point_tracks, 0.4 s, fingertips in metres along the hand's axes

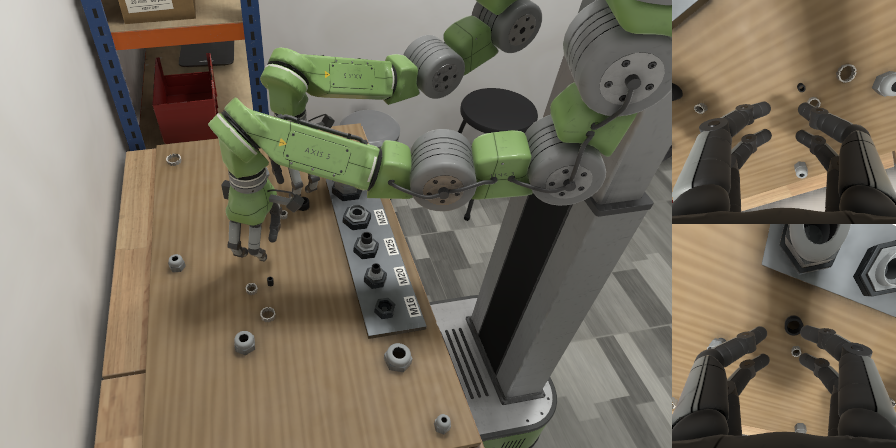R -86 -85 1131, -1 68 73, 52 63 -58, 37, tips 19 -26 147, 18 27 146, -18 26 146, -18 -26 147. L -141 35 994, 0 69 73, -30 69 -66, 30, tips 18 23 146, 18 -23 146, -18 -23 146, -18 23 146. Base. Camera 832, 1 -69 -72
0: (290.5, 135.0, 1.043)
1: (286.8, 173.7, 1.147)
2: (300.0, 189.8, 1.114)
3 thumb: (0.019, -0.026, 0.147)
4 index: (0.018, 0.027, 0.146)
5 middle: (-0.018, 0.026, 0.146)
6 ring: (-0.018, -0.026, 0.147)
10: (249.9, 193.9, 0.907)
11: (251.6, 252.1, 0.977)
12: (262.5, 232.5, 1.010)
13 thumb: (0.018, 0.023, 0.146)
14 index: (0.018, -0.023, 0.146)
15 middle: (-0.018, -0.023, 0.146)
16 ring: (-0.018, 0.023, 0.146)
base: (0.000, 0.000, 0.000)

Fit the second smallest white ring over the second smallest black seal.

0: (291.0, 149.5, 1.046)
1: (286.8, 187.5, 1.149)
2: (301.0, 203.3, 1.117)
3 thumb: (0.019, -0.026, 0.146)
6 ring: (-0.018, -0.027, 0.147)
10: (230.4, 229.1, 0.896)
11: (238.2, 286.3, 0.965)
12: (239.8, 264.4, 1.000)
13 thumb: (0.018, 0.022, 0.147)
15 middle: (-0.018, -0.022, 0.146)
16 ring: (-0.018, 0.022, 0.146)
